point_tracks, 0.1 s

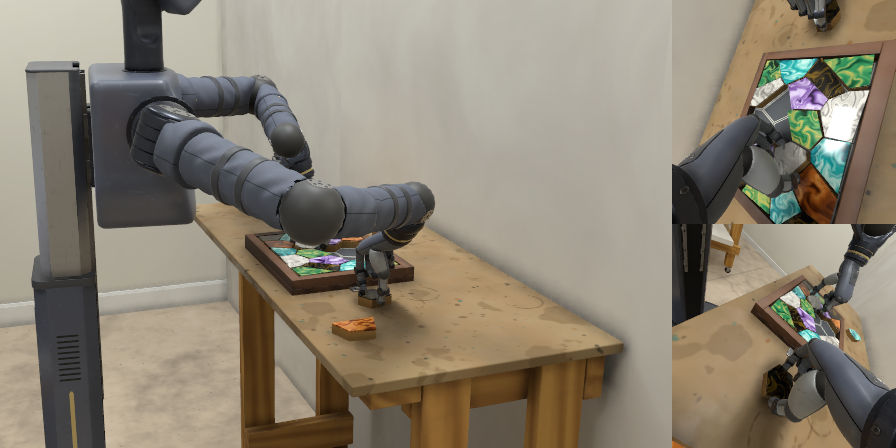R 67 127 1739, -1 96 27, -49 -24 84, 29, tips 15 16 124, 15 75 125, 7 44 68, -10 40 61, -21 39 55. L -60 39 1984, -26 88 40, -92 -35 17, 29, tips 15 -16 124, 15 -76 125, 6 -44 65, -10 -42 57, -22 -41 53. Base. Camera 623, 1 -96 -28
0: (372.4, 229.4, 1.707)
1: (377.7, 295.4, 1.719)
2: (364.0, 287.4, 1.760)
3: (0.015, 0.016, 0.124)
4: (0.015, 0.075, 0.125)
5: (0.007, 0.044, 0.068)
6: (-0.010, 0.040, 0.061)
7: (-0.021, 0.039, 0.055)
10: (321.3, 190.8, 1.936)
11: (296.3, 237.2, 1.988)
12: (317.4, 245.3, 1.980)
13: (0.015, -0.016, 0.124)
14: (0.015, -0.076, 0.125)
15: (0.006, -0.044, 0.065)
16: (-0.010, -0.042, 0.057)
17: (-0.022, -0.041, 0.053)
base: (0.000, 0.000, 0.000)

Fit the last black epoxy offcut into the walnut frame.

0: (369.3, 213.1, 1.716)
1: (372.2, 278.0, 1.732)
2: (364.0, 272.7, 1.762)
3: (0.015, 0.023, 0.123)
4: (0.016, 0.069, 0.124)
5: (0.007, 0.044, 0.066)
6: (-0.010, 0.041, 0.059)
7: (-0.021, 0.040, 0.053)
10: (321.6, 189.6, 1.936)
11: (296.4, 236.0, 1.988)
12: (318.0, 244.3, 1.980)
13: (0.015, -0.015, 0.124)
14: (0.015, -0.077, 0.125)
16: (-0.010, -0.043, 0.057)
17: (-0.021, -0.040, 0.053)
